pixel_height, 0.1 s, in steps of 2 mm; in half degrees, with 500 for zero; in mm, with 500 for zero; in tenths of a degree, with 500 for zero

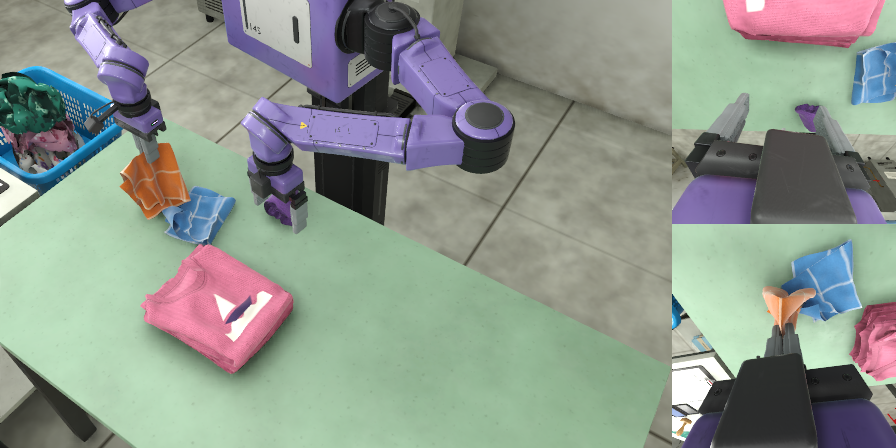R -392 888 950, 0 100 0, 82 0 -57, 6. L -110 872 777, 0 100 0, -73 0 68, 94. Base. Camera 1835, 0 76 65, 100 0 0

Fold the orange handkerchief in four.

R149153473500500500495 L279210481 B500500500
